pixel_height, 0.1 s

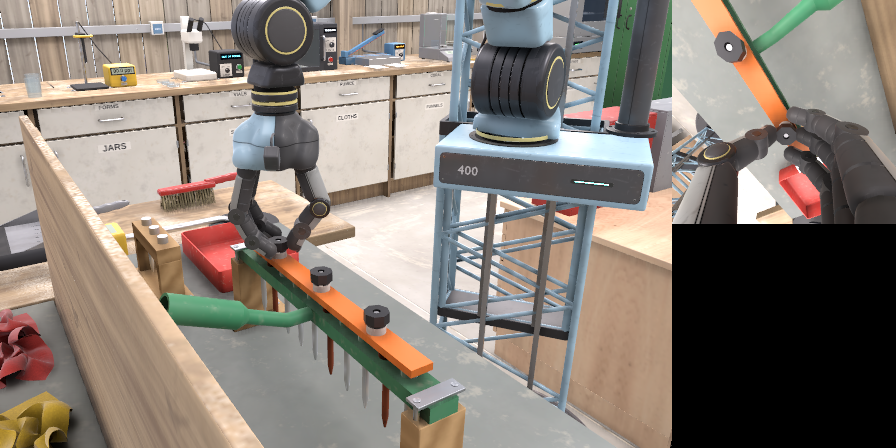R -81 318 780, -1 100 0, -100 -1 2, 21, tips 0 -20 175, 30 12 175, 0 24 178, -30 11 175. Camera 495, 0 36 93, 100 1 0

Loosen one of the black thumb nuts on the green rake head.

R277235176500450500485t500516494i500500500m500485495r500500500
